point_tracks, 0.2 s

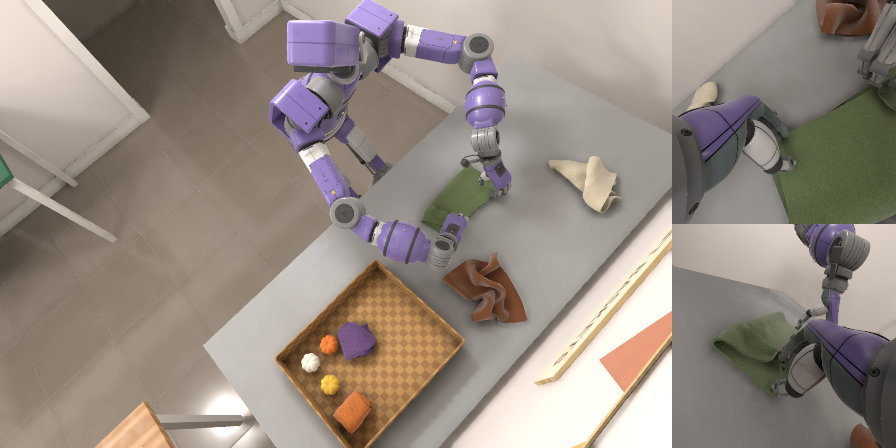R 382 17 1353, 32 16 94, 40 -92 2, 32, tips 15 23 124, 22 70 125, 4 70 125, -13 71 122. L 508 -121 1384, 1 25 97, -72 -66 18, 32, tips 15 -23 124, 21 -70 125, 4 -70 125, -13 -71 122. Base. Camera 1311, -19 -41 -89
0: (449.3, 222.4, 1.240)
1: (448.3, 235.4, 1.352)
2: (454.6, 220.9, 1.353)
3: (0.015, 0.023, 0.124)
4: (0.022, 0.070, 0.125)
5: (0.004, 0.070, 0.125)
6: (-0.013, 0.071, 0.122)
10: (499.9, 173.9, 1.268)
11: (480.5, 182.0, 1.389)
12: (492.8, 192.1, 1.379)
13: (0.015, -0.023, 0.124)
14: (0.021, -0.070, 0.125)
15: (0.004, -0.070, 0.125)
16: (-0.013, -0.071, 0.122)
base: (0.000, 0.000, 0.000)

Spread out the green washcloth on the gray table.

0: (449.2, 222.7, 1.243)
1: (448.2, 235.8, 1.355)
2: (454.5, 221.2, 1.355)
4: (0.021, 0.071, 0.125)
10: (499.8, 174.3, 1.271)
11: (480.5, 182.5, 1.391)
12: (492.7, 192.5, 1.382)
14: (0.021, -0.071, 0.125)
15: (0.004, -0.071, 0.125)
